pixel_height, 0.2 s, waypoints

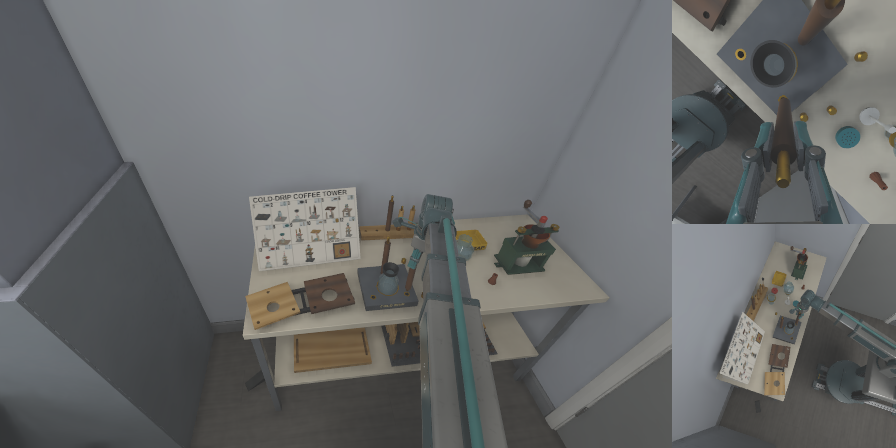R 257 721 678, -9 99 6, 55 0 83, 21. Camera 921, 0 64 77, 100 0 0

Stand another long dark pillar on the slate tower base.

R414262196500500500490
